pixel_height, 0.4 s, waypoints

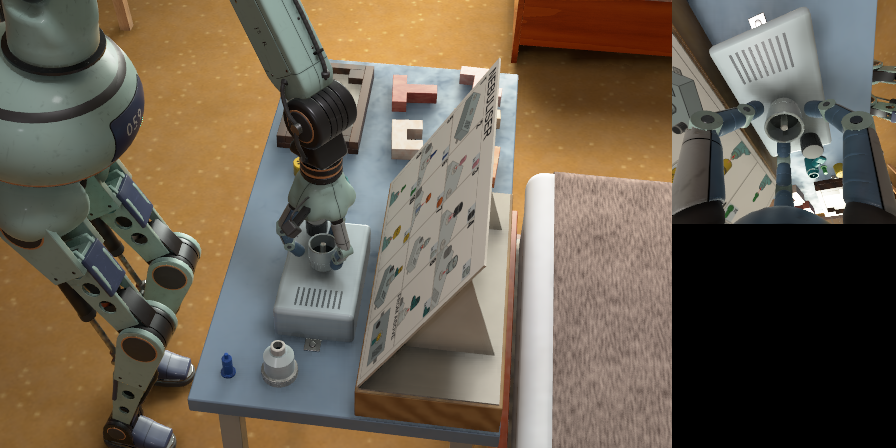R -30 1138 1129, 0 100 0, -54 -1 84, 53, tips 0 -34 146, 30 17 146, -30 17 146. Base. Camera 1237, -1 69 72, 100 1 0

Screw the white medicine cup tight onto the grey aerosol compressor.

R322246099500499500487t500509500i496498500m508496500
